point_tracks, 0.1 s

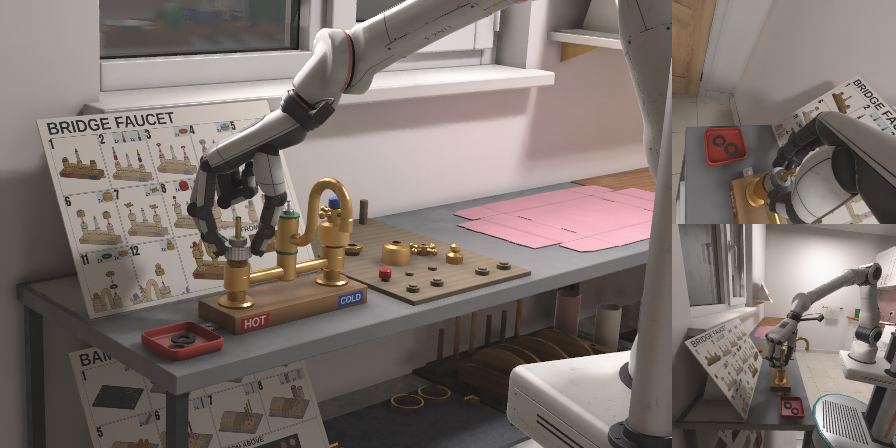R -138 24 1575, -5 97 25, -100 -6 5, 30, tips 21 39 177, 34 90 179, 9 90 178, -14 61 80, -31 59 72. Base. Camera 559, 4 -96 -26
0: (239.2, 156.4, 1.545)
1: (254.5, 241.3, 1.574)
2: (219.3, 239.0, 1.577)
3: (0.021, 0.039, 0.177)
4: (0.034, 0.090, 0.179)
5: (0.009, 0.090, 0.178)
6: (-0.014, 0.061, 0.080)
7: (-0.031, 0.059, 0.072)
base: (0.000, 0.000, 0.000)

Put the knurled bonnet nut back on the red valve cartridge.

0: (238.8, 158.7, 1.546)
1: (248.8, 243.2, 1.575)
2: (224.1, 241.6, 1.577)
3: (0.023, 0.053, 0.174)
4: (0.032, 0.080, 0.176)
5: (0.009, 0.085, 0.176)
6: (-0.014, 0.060, 0.079)
